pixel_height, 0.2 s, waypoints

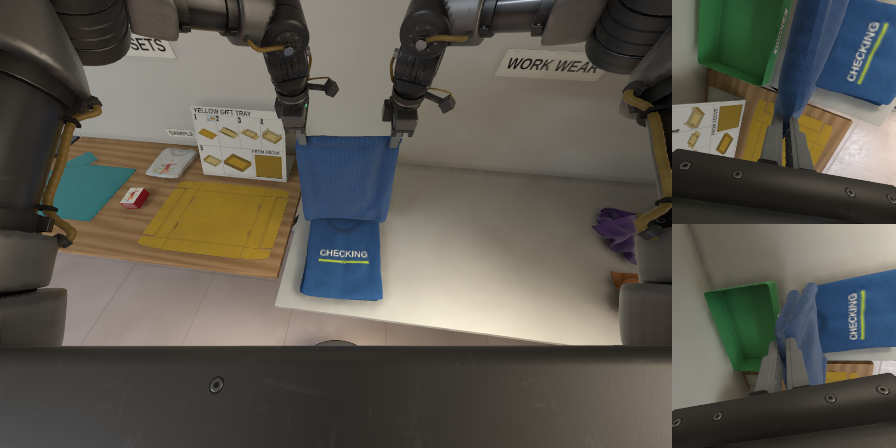R 154 371 518, 1 98 22, -5 22 -97, 7. L -90 371 529, 1 98 21, -5 21 -98, 6. Base. Head 0 56. Camera 786, 0 83 56, 100 0 0

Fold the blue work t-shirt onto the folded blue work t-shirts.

R393136415504501500499 L303133416504501500494
